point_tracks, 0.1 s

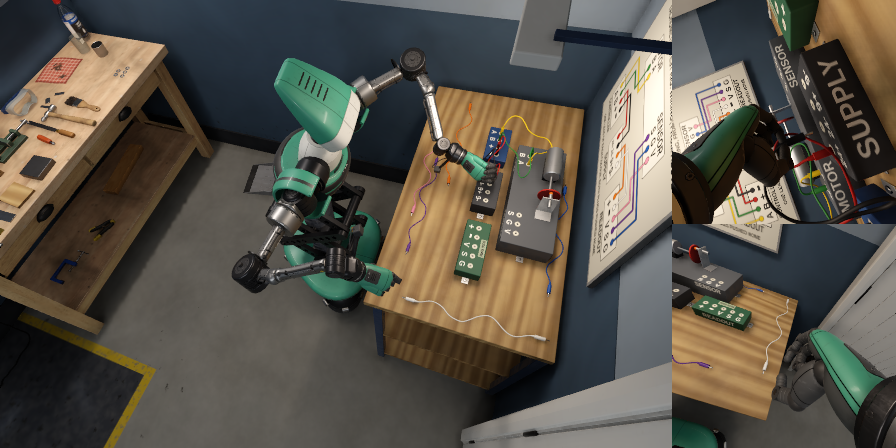R 142 154 1188, 23 17 96, 90 33 -27, 10, tips 18 29 107, 17 65 108, 6 44 74, -10 40 66, -22 39 59. L 579 -187 1453, 95 -3 30, -19 -83 53, 0, tips 18 -36 106, 19 -54 107, 7 -45 63, -10 -43 56, -22 -42 51. Base. Camera 1347, -11 -49 -86
0: (378.2, 273.0, 1.073)
1: (378.4, 273.2, 1.192)
2: (387.9, 276.9, 1.184)
3: (0.018, 0.029, 0.107)
4: (0.017, 0.065, 0.108)
5: (0.006, 0.044, 0.074)
6: (-0.010, 0.040, 0.066)
7: (-0.022, 0.039, 0.059)
10: (466.9, 170.9, 1.417)
11: (494.0, 169.2, 1.459)
12: (496.2, 173.4, 1.448)
13: (0.018, -0.036, 0.106)
14: (0.019, -0.054, 0.107)
15: (0.007, -0.045, 0.063)
16: (-0.010, -0.043, 0.056)
17: (-0.022, -0.042, 0.051)
base: (0.000, 0.000, 0.000)

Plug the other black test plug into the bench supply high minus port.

0: (378.1, 272.9, 1.072)
1: (378.4, 273.1, 1.192)
2: (387.8, 276.8, 1.183)
4: (0.017, 0.064, 0.108)
7: (-0.021, 0.039, 0.059)
10: (469.3, 171.8, 1.416)
11: (496.4, 170.0, 1.459)
12: (498.7, 174.3, 1.448)
13: (0.019, -0.041, 0.104)
14: (0.020, -0.050, 0.105)
17: (-0.021, -0.042, 0.052)
